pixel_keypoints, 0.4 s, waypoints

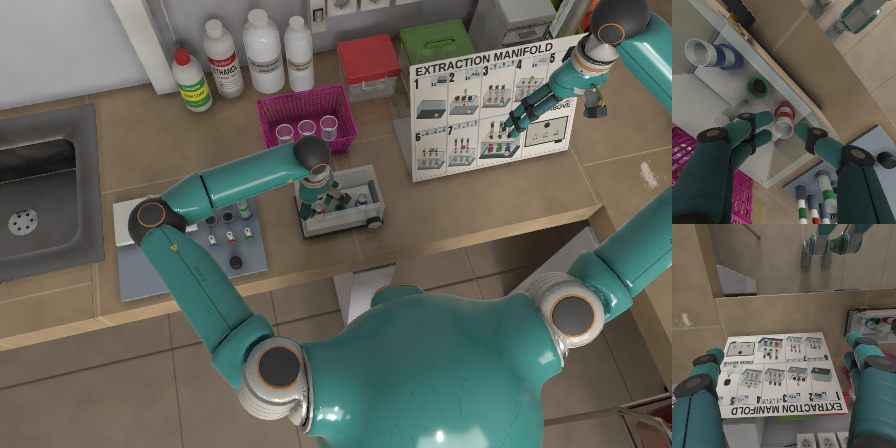R 385 -189 922, -1 40 92, -97 21 -10, 126, tips 0 -75 146, 12 74 147, -12 74 147. L -40 -44 1172, 2 36 93, -57 77 -29, 22, tips 0 20 145, 12 -19 147, -12 -20 147. Base. Camera 1156, 1 -40 -92

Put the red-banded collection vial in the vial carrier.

R743275499 L476426475473475477486449479t500504501i500500500m500500500
